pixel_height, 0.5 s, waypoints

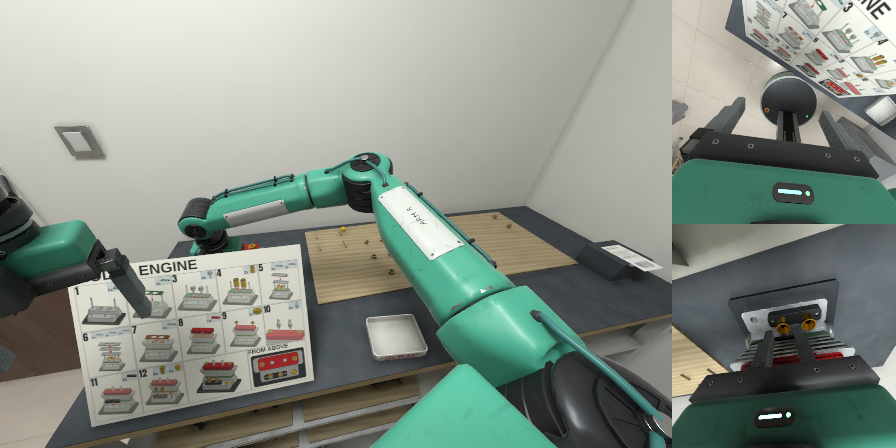R -301 464 463, -2 98 21, -99 0 -12, 29. L -293 241 147, 0 100 0, 85 0 53, 110. Base. Head -32 33. Camera 558, 0 55 84, 100 0 0

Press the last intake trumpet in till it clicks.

R230275082 L076329317500500500500 B500500500
